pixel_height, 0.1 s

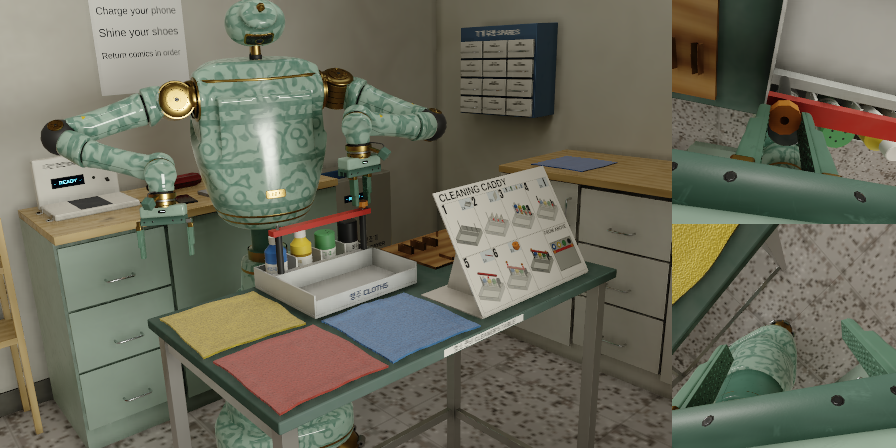R -455 496 1548, 2 99 -16, -100 0 -9, 110. L 48 413 1668, 1 100 -1, -80 1 -60, 29. Base. Camera 610, -1 27 96, 100 5 0

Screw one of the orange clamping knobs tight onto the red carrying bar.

R167251114 L360200195500500500472 B500500500
